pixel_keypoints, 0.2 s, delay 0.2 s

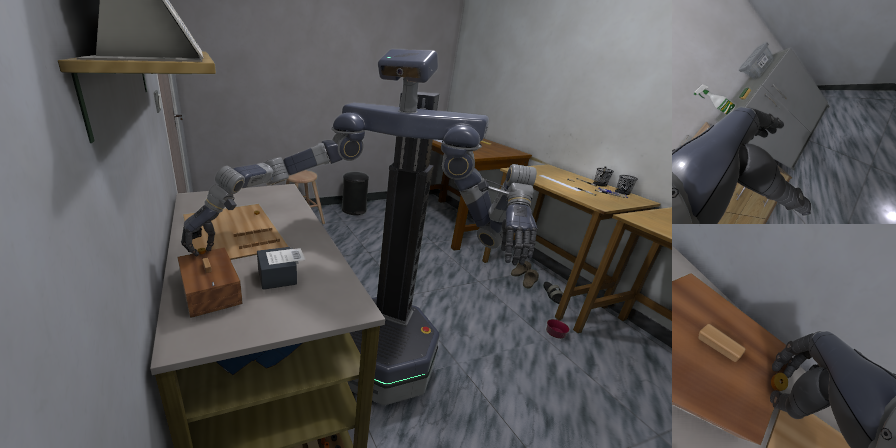R -422 79 1138, -3 90 43, -88 19 -44, 24, tips 13 26 125, 28 64 125, 6 66 126, -10 41 63, -22 40 56. L 485 82 1028, -9 96 25, 28 -22 94, 96, tips 15 12 123, 21 -106 124, 4 -106 125, -13 -107 122, -28 -104 102. Base. Camera 680, 3 -90 -44

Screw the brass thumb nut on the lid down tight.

R360484500369535495362537505t502523495i496484497m504489497r500500500l501500499 B500500500
